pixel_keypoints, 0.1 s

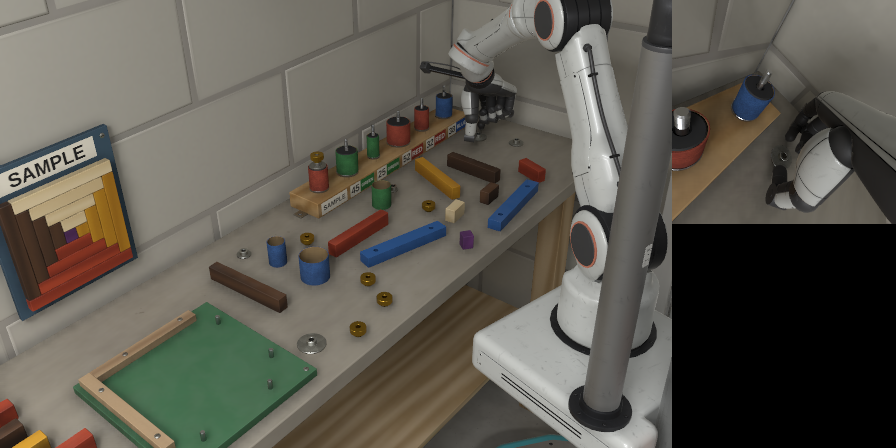R 345 -217 1840, 5 85 53, 46 -49 74, 28, tips 23 32 154, 24 101 156, 9 62 105, -14 57 94, -30 56 84. Base. Camera 832, -5 -84 -54

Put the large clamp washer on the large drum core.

R642300501637374503643364500t500500500i500500500m500500500r500500500l500500500
